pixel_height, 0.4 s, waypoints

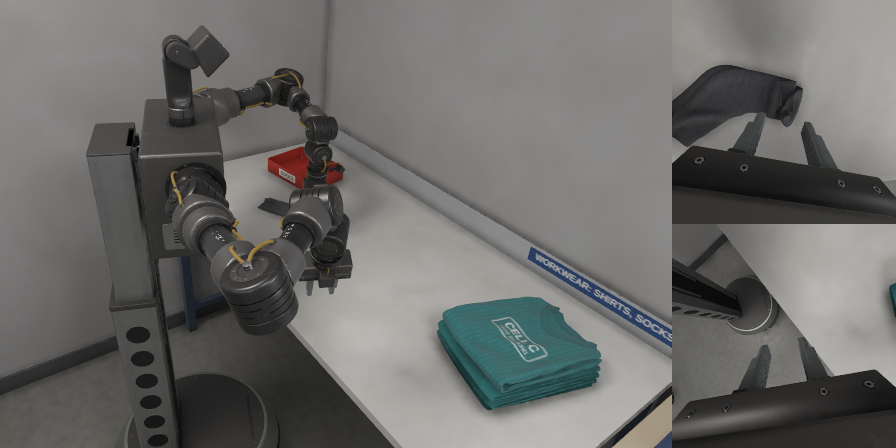R 8 775 952, -6 94 34, 98 0 17, 39. L -15 935 1571, 0 100 0, 25 0 -97, 51. Base. Camera 1046, 3 53 84, 100 -6 0

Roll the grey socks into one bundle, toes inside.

R321286271500498500500 L310206112500497500500 B504500491
